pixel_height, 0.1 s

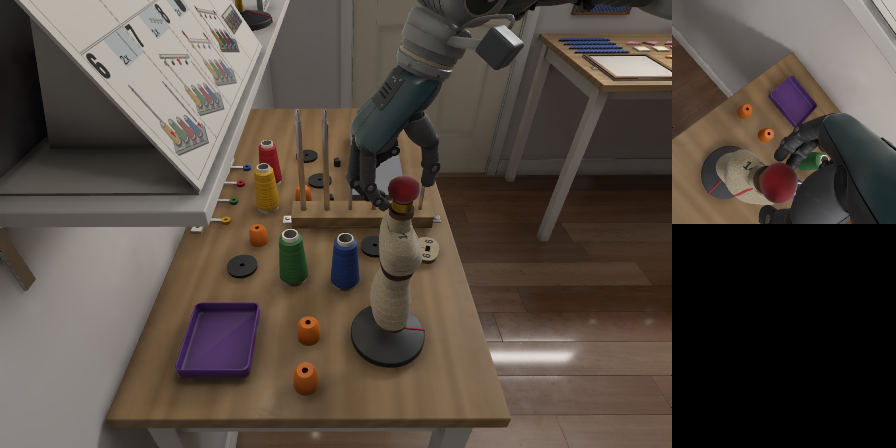R 80 295 429, 29 95 8, -93 30 -23, 45, tips 15 17 125, 24 77 126, 6 76 125, -10 40 61, -22 40 55. Base. Camera 591, 0 63 77, 100 1 0

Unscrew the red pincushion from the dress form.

R402186296500502500501t500500500i500500500m500500500r500500502l501499503 B500500500
